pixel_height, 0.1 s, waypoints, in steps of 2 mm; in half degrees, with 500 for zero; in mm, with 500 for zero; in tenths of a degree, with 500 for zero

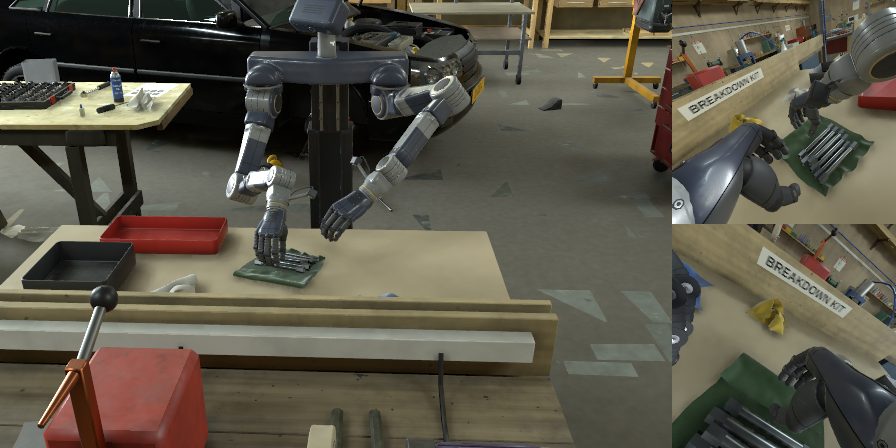R -168 873 1627, 7 98 -19, -29 -16 -94, 34, tips 15 22 124, 21 71 125, 4 71 125, -13 72 121, -27 74 109. L -17 807 1674, -38 91 14, 68 17 72, 44, tips 15 -17 124, 21 -76 125, 4 -77 125, -13 -77 122, -27 -79 109. Base. Camera 1744, 0 43 90, 100 1 0

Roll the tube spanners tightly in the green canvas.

R278260433503500500501t500499500i500500500m500500500r500500500l500500500 L332229468499501499500t500501500i500500500m500500500r500499500 B500500500
